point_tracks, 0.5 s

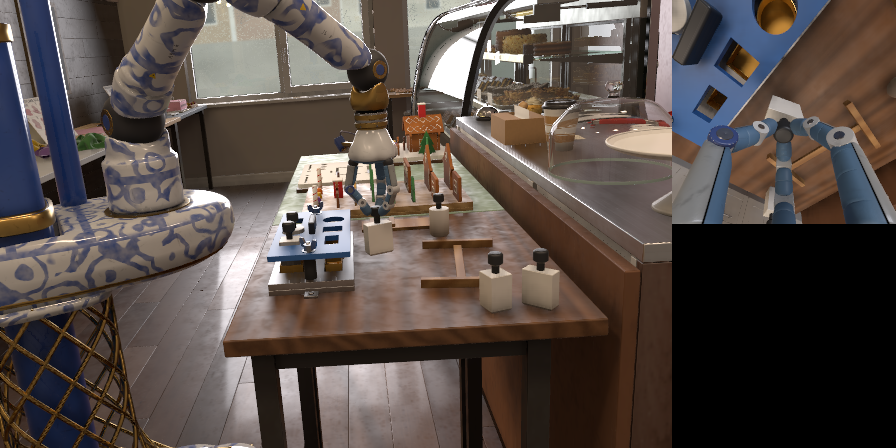R 76 -32 1170, 8 96 27, 98 -13 16, 16, tips 0 -17 146, 14 8 146, -14 8 146. Base. Camera 411, -7 -96 -27
0: (371.4, 142.7, 1.137)
1: (366.1, 207.2, 1.167)
2: (384.8, 204.9, 1.172)
3: (0.000, -0.017, 0.146)
4: (0.014, 0.008, 0.146)
5: (-0.014, 0.008, 0.146)
base: (0.000, 0.000, 0.000)

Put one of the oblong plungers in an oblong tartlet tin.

0: (356.3, 108.0, 1.132)
1: (355.8, 173.6, 1.160)
2: (365.8, 171.7, 1.170)
3: (0.000, -0.005, 0.140)
4: (-0.001, -0.001, 0.137)
5: (0.000, 0.000, 0.138)
